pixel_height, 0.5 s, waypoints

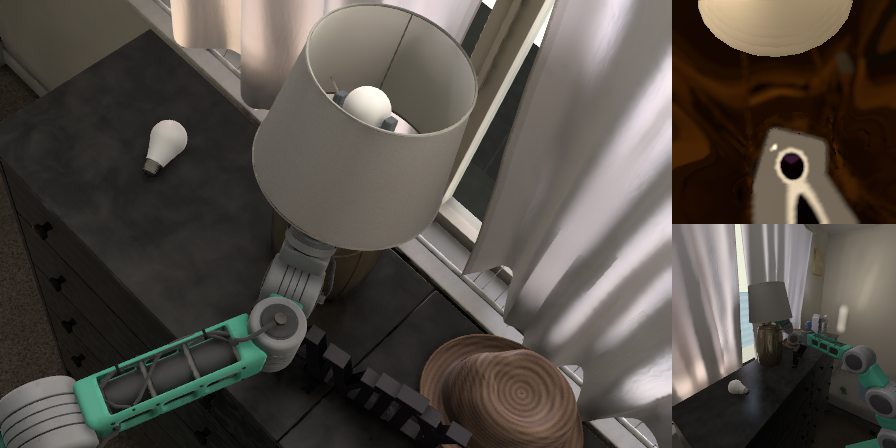R 171 873 639, 23 -83 51, -82 12 56, 58. Camera 1271, 14 87 48, 99 -16 0

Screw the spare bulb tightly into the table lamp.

R361113397500556500508
